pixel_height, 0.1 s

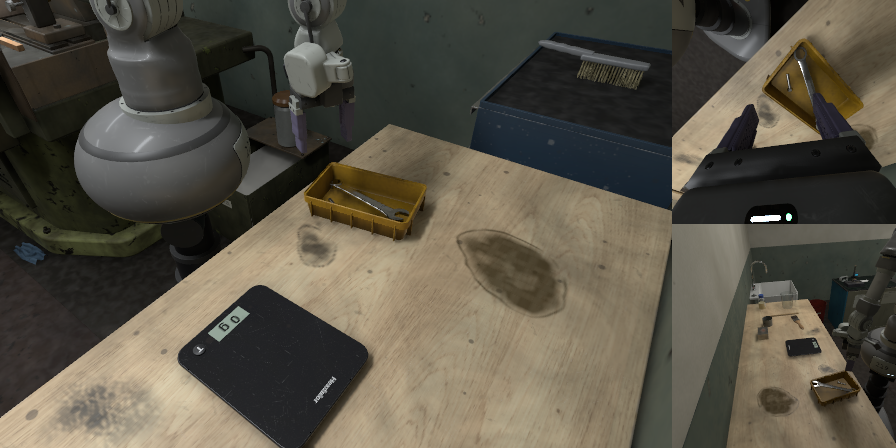R -27 372 671, 1 100 0, 90 -1 44, 77. Camera 528, -1 65 76, 100 1 0

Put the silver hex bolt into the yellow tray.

R320126176500500501517
